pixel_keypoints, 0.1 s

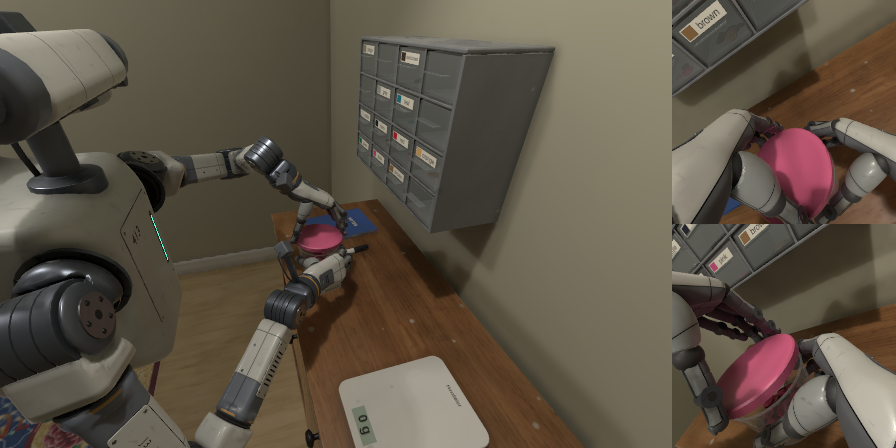R -38 73 749, -24 -21 95, 96 -21 20, 87, tips 16 -7 125, 20 97 125, 4 94 125, -13 90 121, -27 91 109. L -38 25 729, 2 89 45, -94 17 -30, 96, tips 15 16 121, 21 -106 124, 4 -107 125, -12 -104 122, -28 -100 105. Camera 592, 0 -84 -55

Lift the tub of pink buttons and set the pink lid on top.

R495570500465550502502537498t499534502i500479501m500488500r500495500l500501500 L481443501460521503505508500t500487504i499508503m500502500r500501500l500498499
